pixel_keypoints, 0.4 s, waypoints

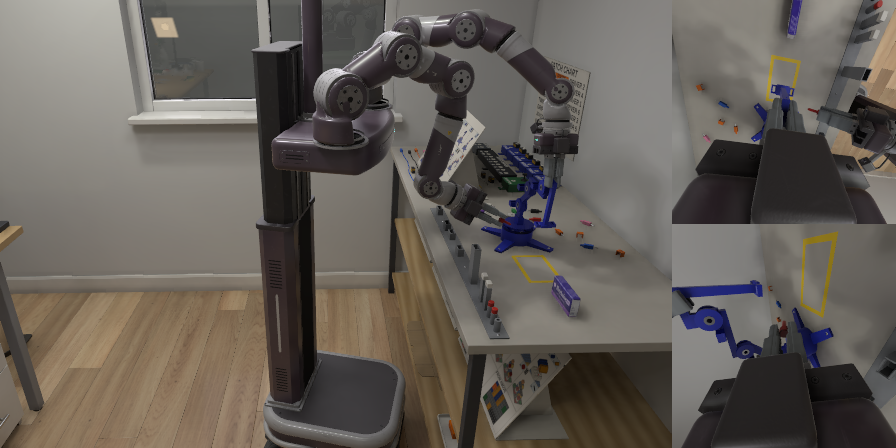R 439 -15 1428, 89 40 21, -44 87 24, 13. L 550 -106 1345, 1 97 23, -100 2 -2, 9. Base. Camera 725, -1 -91 -42

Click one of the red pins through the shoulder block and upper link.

R618470599658466585657474586 L718365500710437501717436500 B500500500
